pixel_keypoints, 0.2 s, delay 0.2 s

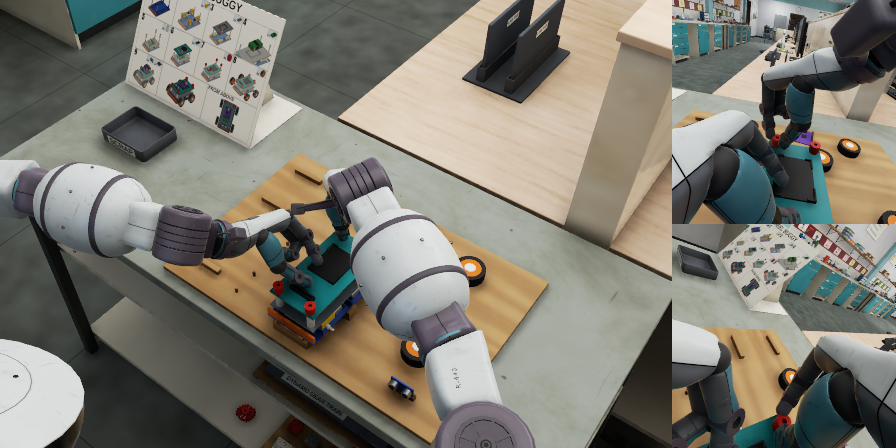R 6 3 1397, -1 64 77, -7 -77 64, 2, tips 16 41 152, 25 71 155, 9 56 78. L -48 77 1333, 63 66 40, -33 70 -63, 15, tips 21 -33 153, 23 -83 155, 9 -54 93. Base. Camera 1905, 0 -69 -72

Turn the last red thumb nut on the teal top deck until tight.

R504436501504507502506497500t515536484i506466483m500500500 L429502509468582507477556510t500500500i496488501m500500500 B500500500
